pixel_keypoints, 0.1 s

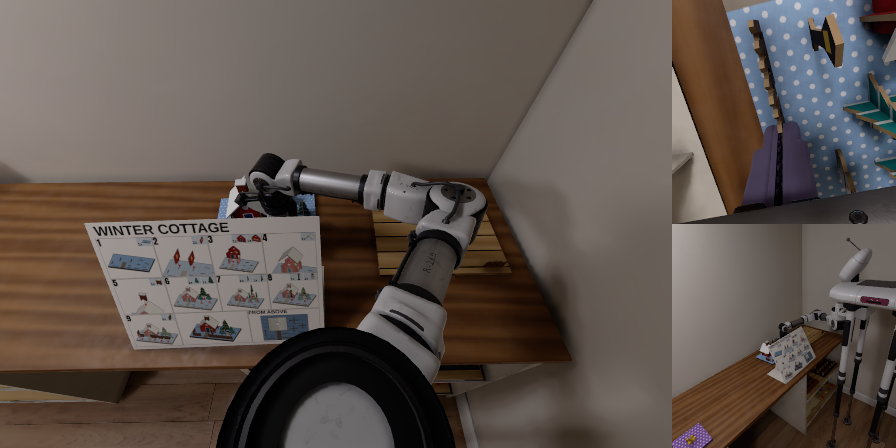R -139 31 763, 0 61 80, -11 -79 60, 2. Base. Head 0 53. Camera 667, 0 -61 -80

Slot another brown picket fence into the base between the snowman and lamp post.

R441472499448523493448507505 B500500500
